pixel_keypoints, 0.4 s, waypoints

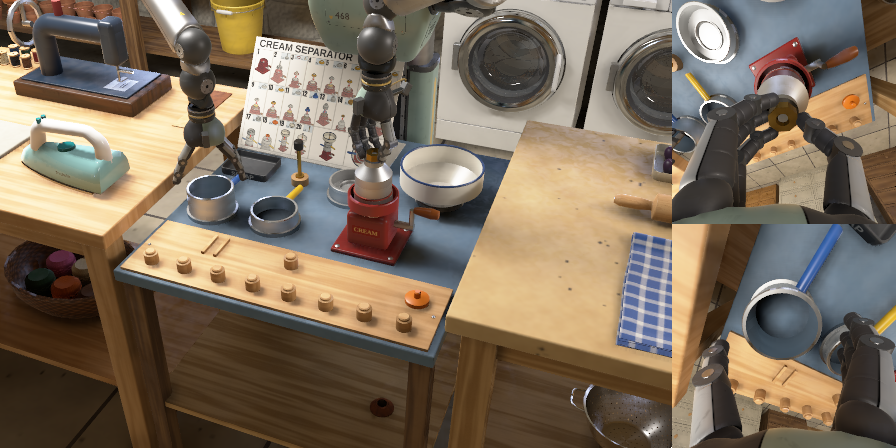R -295 -117 1751, 1 81 58, 97 -14 18, 126, tips 0 -76 145, 23 74 146, 0 74 147, -23 74 146. L 81 -153 1565, 1 82 58, 60 46 -66, 29, tips 0 23 145, 23 -15 146, 0 -24 147, -23 -13 146. Base. Camera 1010, -1 -82 -58

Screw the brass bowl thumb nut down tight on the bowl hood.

R368356500t500500500i500499500m500500500r500499500 L539310500536394502538383499t500491498i500500500m500509498r500500500 B500500500
